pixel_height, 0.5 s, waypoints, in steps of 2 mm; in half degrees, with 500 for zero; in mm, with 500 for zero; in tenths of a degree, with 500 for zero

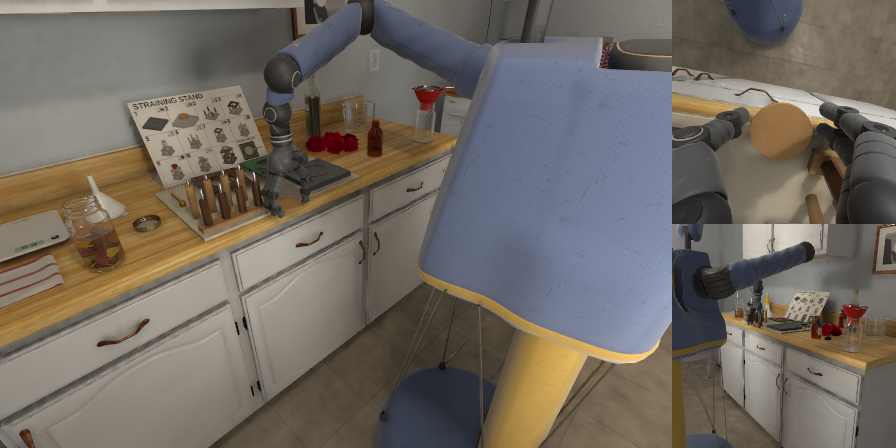R -145 490 934, 6 100 -8, -65 -2 -76, 92, tips 0 -58 177, 15 56 178, -15 57 178. Base. Camera 1426, -1 52 86, 100 2 0

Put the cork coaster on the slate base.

R290202468500500500479t500506499i500493500m500491500 B500500500
